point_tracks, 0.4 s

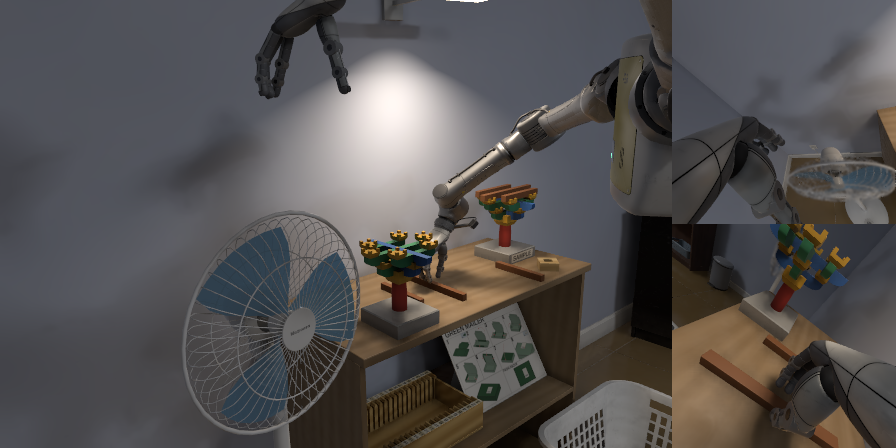R 303 161 1623, 5 97 26, -82 18 -54, 29, tips 15 28 134, 25 74 136, 7 73 135, -11 44 71. L -43 -211 799, 5 97 25, 94 4 -35, 104, tips 9 10 133, 25 -112 135, 6 -113 135, -11 -113 131. Base. Camera 629, -5 -97 -26
0: (432.2, 237.8, 1.593)
1: (437.7, 272.8, 1.637)
2: (426.5, 276.5, 1.610)
3: (0.015, 0.028, 0.134)
4: (0.025, 0.074, 0.136)
5: (0.007, 0.073, 0.135)
6: (-0.011, 0.044, 0.071)
10: (302.2, 2.1, 0.768)
11: (345.2, 84.0, 0.778)
12: (271.3, 87.8, 0.821)
13: (0.009, 0.010, 0.133)
14: (0.025, -0.112, 0.135)
15: (0.006, -0.113, 0.135)
16: (-0.011, -0.113, 0.131)
base: (0.000, 0.000, 0.000)

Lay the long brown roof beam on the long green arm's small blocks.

0: (431.9, 245.2, 1.598)
1: (437.4, 279.9, 1.642)
2: (426.3, 283.7, 1.615)
10: (302.1, 2.1, 0.769)
11: (345.2, 84.0, 0.778)
12: (271.3, 87.8, 0.821)
